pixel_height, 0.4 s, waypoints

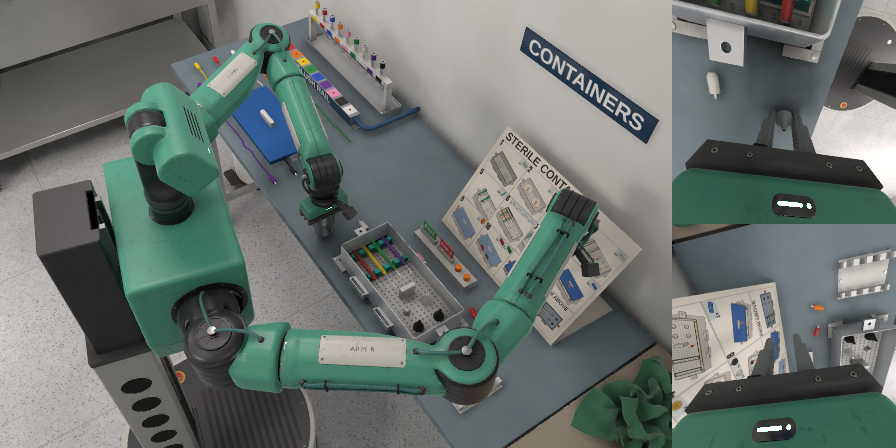R 435 1088 751, 0 100 0, -85 0 -52, 27. L -27 1249 1005, 0 100 0, -84 0 -54, 24. Base. Camera 1274, 0 77 63, 100 0 0

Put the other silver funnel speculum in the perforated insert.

R542276186 L331219096500500500476 B500500500
